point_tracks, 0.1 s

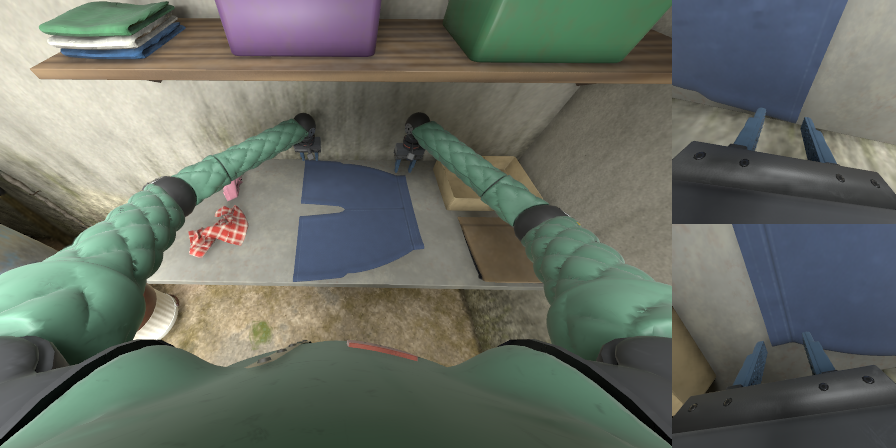R 296 -241 989, 0 56 83, -100 0 0, 50. L -119 -306 1033, 0 28 96, -100 0 0, 50. Base. Head 0 55. Camera 1572, 0 -56 -83
0: (409.7, 145.2, 0.890)
1: (410.0, 168.3, 0.989)
2: (394.2, 168.3, 0.989)
10: (306.0, 140.0, 0.918)
11: (301.6, 156.6, 1.033)
12: (316.8, 156.7, 1.033)
base: (0.000, 0.000, 0.000)
head: (0.000, 0.960)

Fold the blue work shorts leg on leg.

0: (408.9, 146.9, 0.901)
1: (409.3, 169.6, 1.001)
2: (393.7, 169.6, 1.000)
10: (306.0, 140.8, 0.933)
11: (301.7, 157.0, 1.048)
12: (316.7, 157.1, 1.048)
head: (0.003, 0.959)
